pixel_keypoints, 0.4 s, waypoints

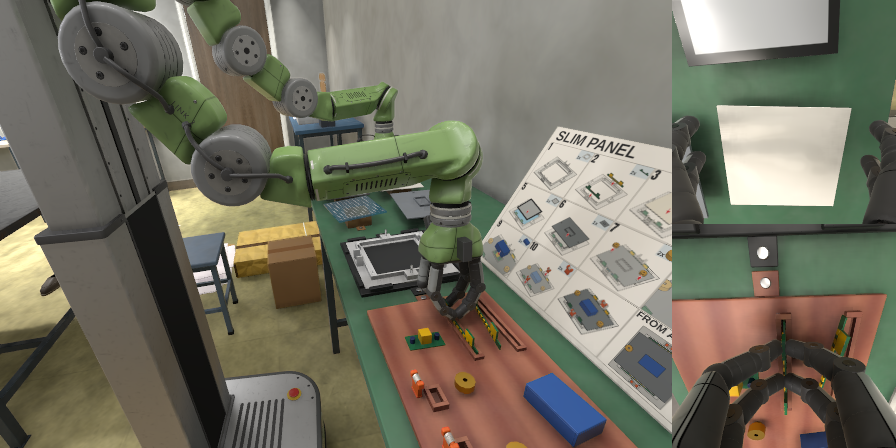R 192 136 574, 10 94 31, 98 -15 12, 0, tips 18 -7 146, 18 8 146, -18 6 146, -18 -6 146. L 167 -164 1166, 8 90 42, -7 -42 91, 126, tips 18 85 140, 18 -84 140, -18 -84 140, -18 84 140. Base. Camera 411, -8 -90 -42

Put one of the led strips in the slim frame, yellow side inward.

R613502484608605484619602485t500520489i500472483m500474483r500526484 L547374500t500500500i500500500m500500500r500500500 B500500500
